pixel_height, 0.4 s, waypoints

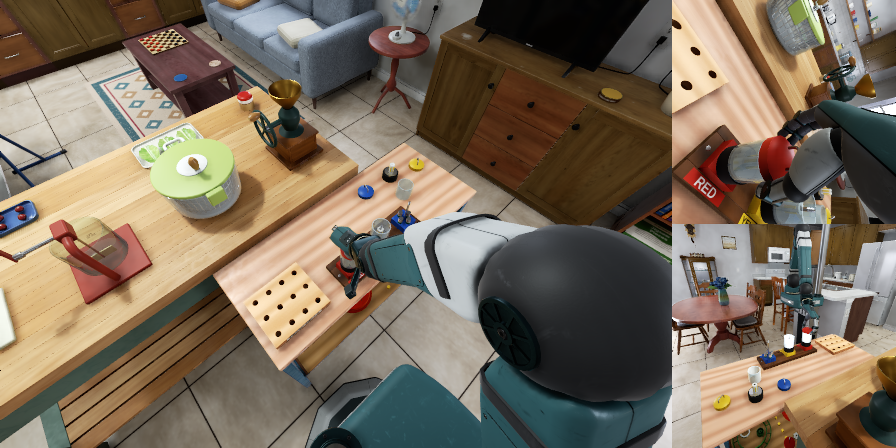R 39 670 355, 23 94 24, -67 -3 74, 62, tips 15 8 124, 24 85 125, 6 85 125. Base. Head 50 57. Camera 805, 0 84 54, 100 0 0

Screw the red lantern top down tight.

R349249134523471480479t501516499i499490500m500490499 B500500500
